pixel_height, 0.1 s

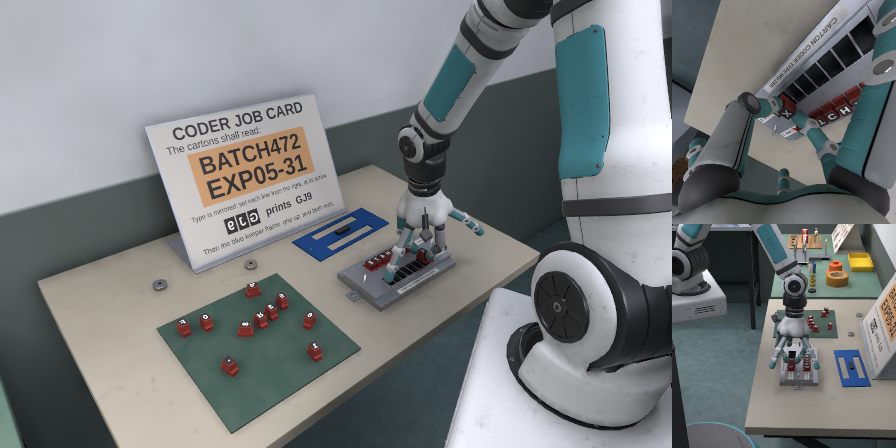R 214 552 769, 18 98 9, -49 1 87, 85, tips 0 -17 147, 112 -36 129, 11 14 149, -69 95 129, -112 -36 129. Camera 604, 3 55 84, 100 -6 0

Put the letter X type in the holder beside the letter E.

R423249048500500500498t500501500i500500500m499499499r500500500l500500500
